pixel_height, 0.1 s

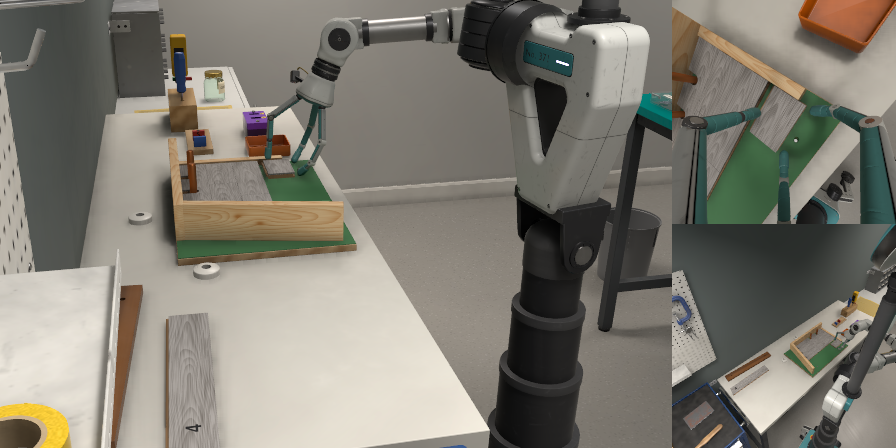R -102 577 1680, -38 92 -8, 90 39 20, 81, tips 0 -45 199, 43 24 199, -40 23 200. Base. Camera 614, 0 40 92, 100 -1 0

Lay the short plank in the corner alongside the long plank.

R282159040496500518493t500501500i495498500m504498500 B500500500
